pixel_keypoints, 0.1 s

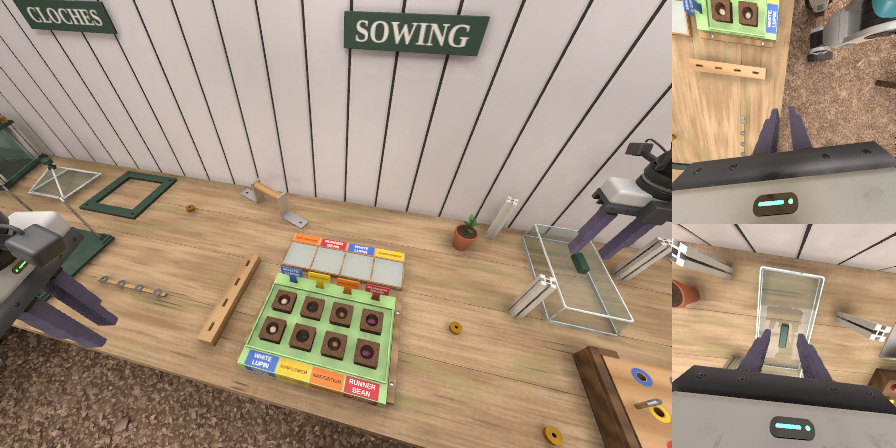R 553 55 572, 0 69 72, 97 19 -18, 49. L -330 146 365, 0 69 72, 3 72 -69, 18. Base. Head 0 46. Camera 559, 0 -69 -72

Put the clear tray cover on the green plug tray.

R790491522734544516760551521 L189586499254676500270635500 B500500500
